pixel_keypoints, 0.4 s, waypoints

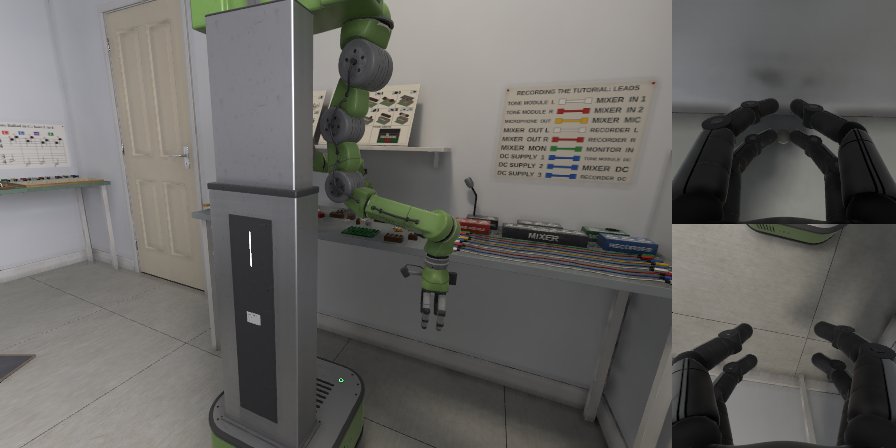R 259 254 851, -2 97 24, 23 -23 95, 60, tips 18 -38 147, 18 38 147, -18 38 147, -18 -38 147. L 154 -127 1593, 29 56 78, 90 13 -43, 10, tips 18 13 147, 18 -13 147, -18 -14 147, -18 14 147. Base. Camera 1107, 2 -97 -24

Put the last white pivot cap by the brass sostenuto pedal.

R597576500594649494592625504t500500500i500500500m500500500r500500500 L521438500527461502524461498t500500500i500500500m500504499r500497498 B499500500
